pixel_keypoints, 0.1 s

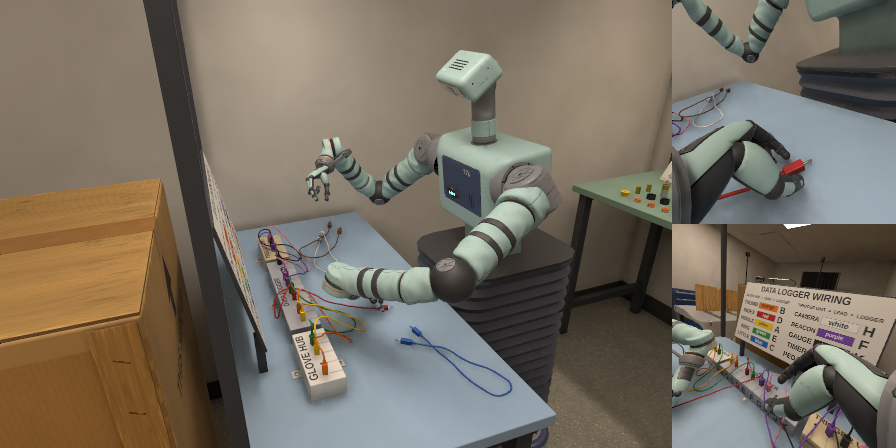R -46 -82 1382, 23 94 -25, -83 6 -55, 14, tips 12 21 105, 13 58 106, 5 37 62. L 123 220 1220, 58 74 33, 0 41 -91, 14, tips 13 -21 104, 13 -58 105, 5 -36 62. Base. Camera 1535, -5 -91 -40

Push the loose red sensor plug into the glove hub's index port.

R476407500488459498481460502t500500500i500500500m500500500 L519575502544624505543617499t500501500i500500500m500500500 B500500500
